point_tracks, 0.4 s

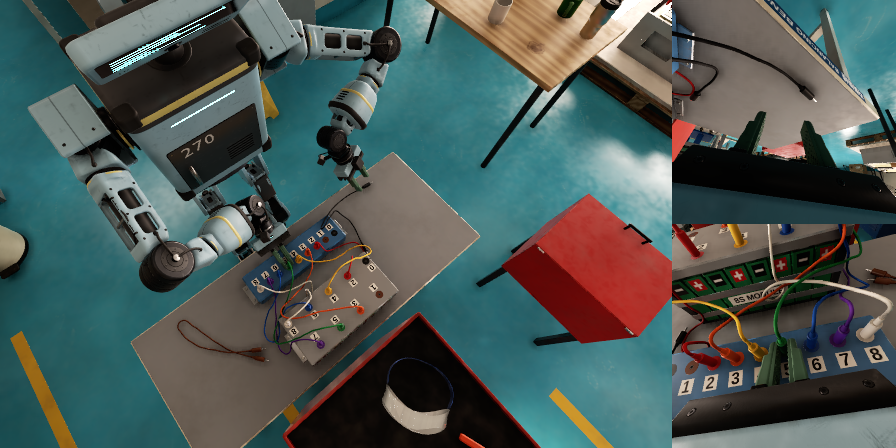R -153 123 1122, 49 81 33, -77 58 -28, 11. L 88 -146 1216, 48 52 70, 40 -84 35, 50. Base. Camera 1149, 2 -39 -92
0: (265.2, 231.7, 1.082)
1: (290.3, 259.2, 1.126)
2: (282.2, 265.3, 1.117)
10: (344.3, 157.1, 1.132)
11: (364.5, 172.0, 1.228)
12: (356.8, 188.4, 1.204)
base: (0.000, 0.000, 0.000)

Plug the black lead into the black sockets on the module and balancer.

0: (265.6, 232.3, 1.085)
1: (289.2, 260.5, 1.129)
2: (284.1, 264.4, 1.124)
10: (343.0, 163.2, 1.143)
11: (363.5, 168.4, 1.244)
12: (364.6, 186.3, 1.218)
